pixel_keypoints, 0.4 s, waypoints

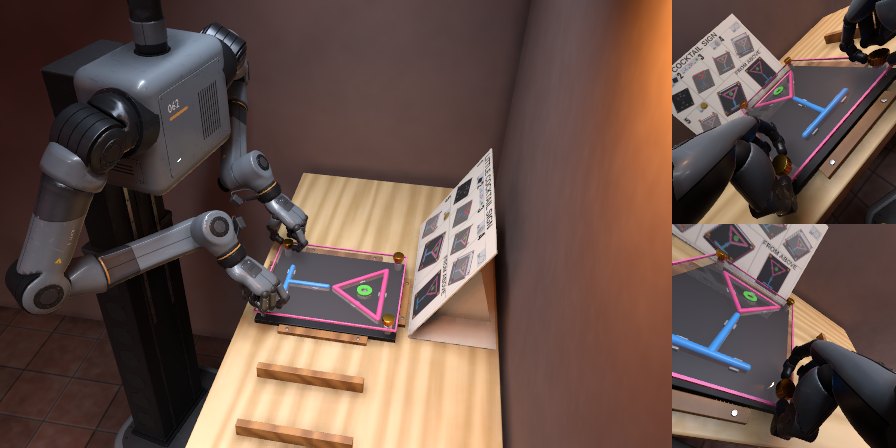R -161 185 1382, -1 80 60, 89 28 -36, 15, tips 16 24 108, 26 67 109, 6 44 70, -13 41 62. L -119 57 1560, -2 81 59, -91 -26 32, 15, tips 16 -24 108, 26 -67 109, 6 -44 69, -13 -40 61. Base. Camera 1006, 1 -81 -59

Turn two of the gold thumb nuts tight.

R426561500422623492434618508t501502500i500498500m500500505r500500505 L450474500446533493456530507t501499500i500501500m500500506r500500506 B500500500
